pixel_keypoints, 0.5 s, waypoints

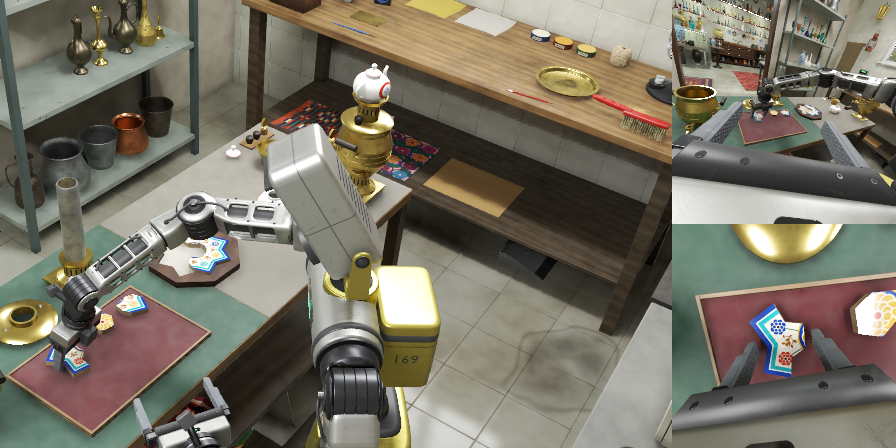R -585 285 1895, -31 69 66, 44 -51 74, 74. L -272 290 1440, -45 -52 72, 89 -22 40, 110. Base. Camera 1461, 9 -79 -60

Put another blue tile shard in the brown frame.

R242642502222712501250673501 L362830500 B500500500
